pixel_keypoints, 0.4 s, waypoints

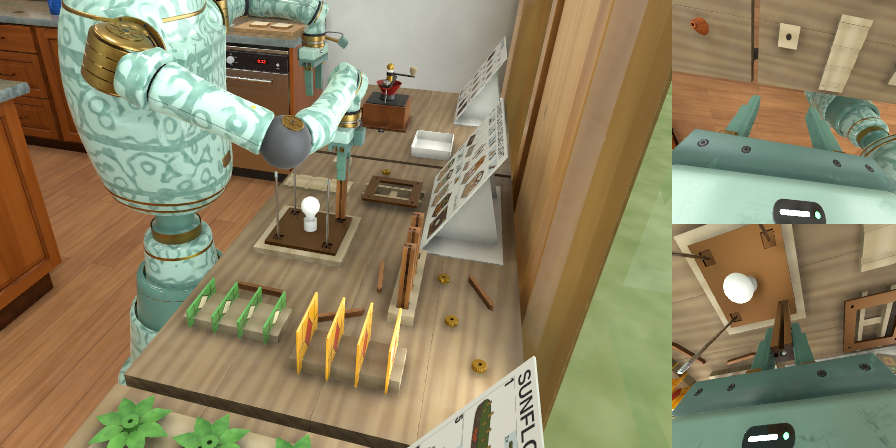R 17 -122 1206, -4 86 51, 27 -48 83, 22. L -65 -403 1508, -1 85 52, -34 49 -81, 64. Base. Camera 1468, 3 -86 -51

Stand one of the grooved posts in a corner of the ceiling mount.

R508360506505434513507428498 L477233500 B500500500
